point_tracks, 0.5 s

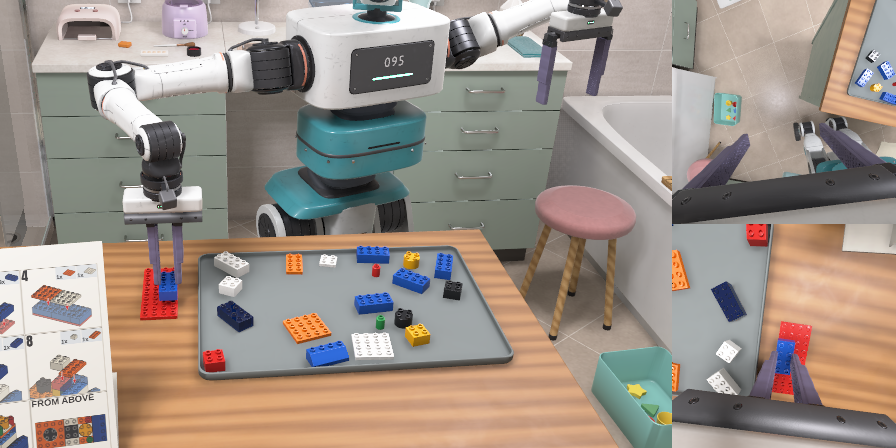R -299 92 1456, -5 88 48, -99 3 -16, 25. L 475 -268 1676, -5 88 48, -87 20 -45, 128. Base. Camera 838, 5 -88 -48
0: (163.2, 215.3, 1.398)
1: (179.6, 274.1, 1.459)
2: (154.1, 275.2, 1.452)
10: (577.9, 34.2, 1.619)
11: (539.5, 96.8, 1.643)
12: (593.1, 87.7, 1.710)
base: (0.000, 0.000, 0.000)

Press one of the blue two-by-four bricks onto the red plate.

0: (163.3, 219.0, 1.401)
1: (172.7, 277.9, 1.460)
2: (161.3, 278.4, 1.457)
